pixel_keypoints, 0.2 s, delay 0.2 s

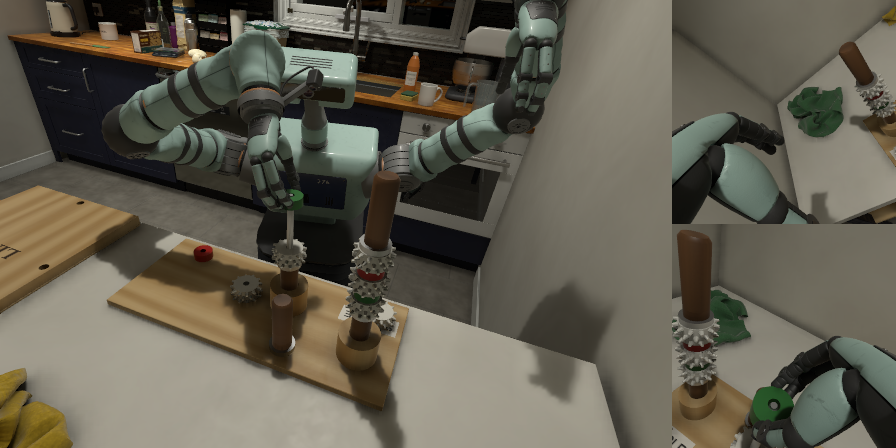R -66 -42 516, 36 84 41, -26 51 -82, 30, tips 13 16 104, 18 58 106, 3 59 105. L 239 -174 492, -9 84 54, 8 -54 84, 81, tips 13 10 103, 18 -89 104, 3 -90 105. Base. Camera 1360, 8 -84 -54

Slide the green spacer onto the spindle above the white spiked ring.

R417376543457480526448497553t502512498i499490498m500498499 L709152500 B500500500
